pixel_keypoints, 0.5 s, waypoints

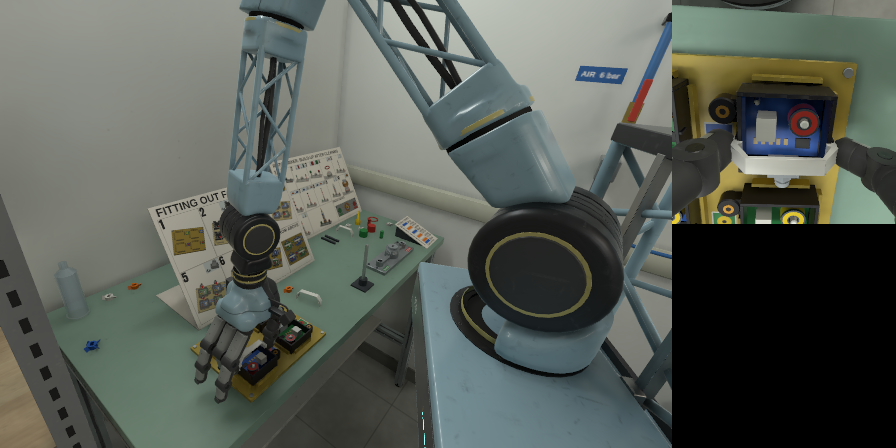R -172 262 672, -9 91 41, -59 28 -76, 65, tips 0 -45 174, 30 95 176, 0 44 174, -30 95 176. Base. Camera 584, 8 -90 -43

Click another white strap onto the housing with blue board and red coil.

R414622503428678495401708512t500522496i500497501m500466491r500498501 B500500500
